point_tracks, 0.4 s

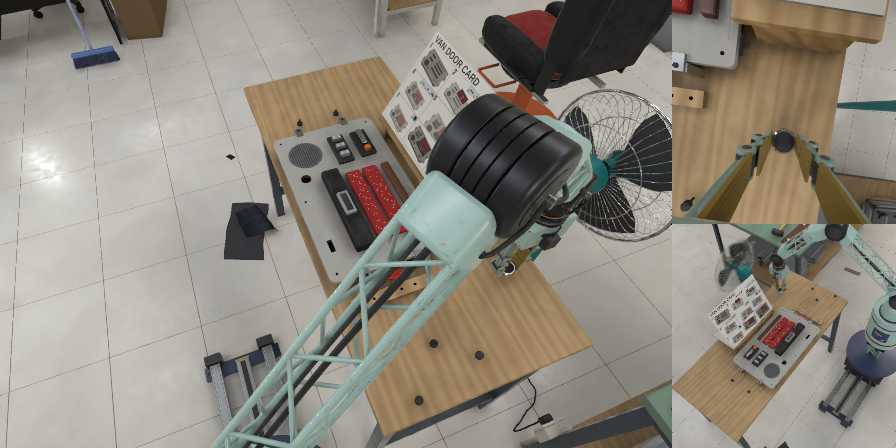R 458 106 1113, 0 57 82, 93 -30 20, 46. Base. Camera 1036, 0 -57 -82
0: (524.1, 238.8, 1.014)
1: (496.9, 267.0, 1.106)
2: (517.9, 259.0, 1.120)
base: (0.000, 0.000, 0.000)

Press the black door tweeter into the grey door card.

0: (510.1, 213.1, 0.976)
1: (484.8, 244.2, 1.068)
2: (502.9, 237.4, 1.080)
